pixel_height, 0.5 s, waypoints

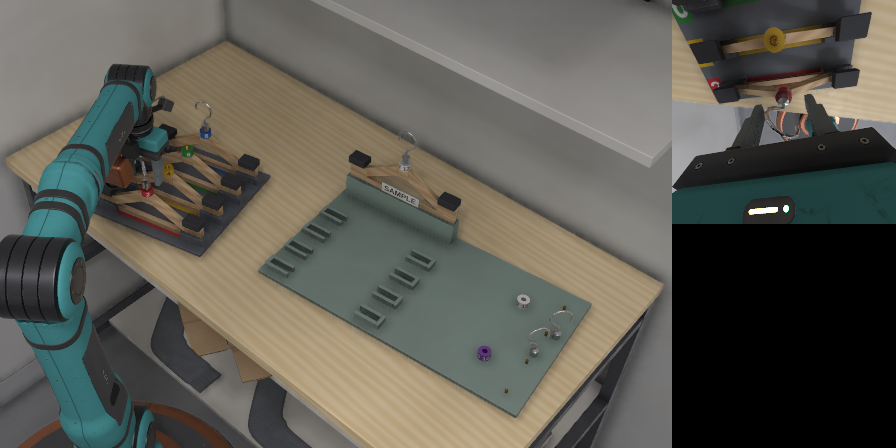R -367 1228 1408, 0 100 1, 93 0 -38, 56. Camera 1376, 2 69 72, 100 -3 0

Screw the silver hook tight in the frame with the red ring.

R144173149499483500464
